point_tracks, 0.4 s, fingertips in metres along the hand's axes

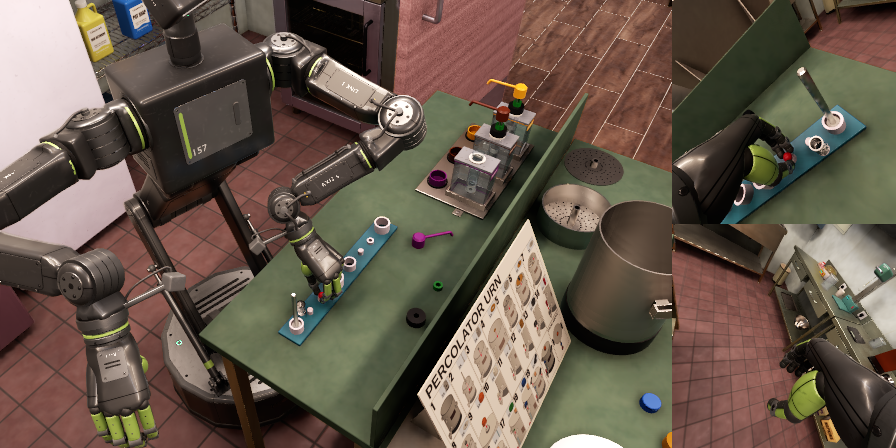R -275 273 848, 1 69 72, 30 69 -66, 50, tips 15 14 124, 21 79 125, 4 80 125, -12 80 122, -27 82 109. L -33 151 1284, 2 69 72, -77 -45 45, 8, tips 15 -36 124, 24 -60 126, 6 -59 125, -10 -40 60, -21 -40 54. Base. Camera 1066, -1 -69 -73
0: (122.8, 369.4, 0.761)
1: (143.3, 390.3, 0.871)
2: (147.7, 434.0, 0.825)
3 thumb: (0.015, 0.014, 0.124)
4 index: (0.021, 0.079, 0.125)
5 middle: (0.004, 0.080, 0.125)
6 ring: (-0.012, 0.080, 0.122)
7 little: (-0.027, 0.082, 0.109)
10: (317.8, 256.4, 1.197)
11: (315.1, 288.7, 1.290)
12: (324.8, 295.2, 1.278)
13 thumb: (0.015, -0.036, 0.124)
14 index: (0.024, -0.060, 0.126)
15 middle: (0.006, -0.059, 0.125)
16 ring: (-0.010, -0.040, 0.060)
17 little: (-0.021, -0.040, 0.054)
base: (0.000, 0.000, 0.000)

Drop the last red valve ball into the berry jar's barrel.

0: (123.0, 369.3, 0.761)
1: (143.3, 390.3, 0.871)
2: (147.7, 434.1, 0.825)
3 thumb: (0.015, 0.015, 0.124)
4 index: (0.021, 0.080, 0.125)
5 middle: (0.004, 0.079, 0.125)
6 ring: (-0.012, 0.081, 0.122)
10: (330.2, 235.0, 1.176)
11: (328.0, 270.3, 1.267)
12: (335.1, 274.8, 1.258)
13 thumb: (0.016, -0.045, 0.122)
14 index: (0.023, -0.055, 0.124)
15 middle: (0.006, -0.055, 0.123)
16 ring: (-0.010, -0.041, 0.057)
17 little: (-0.021, -0.041, 0.052)
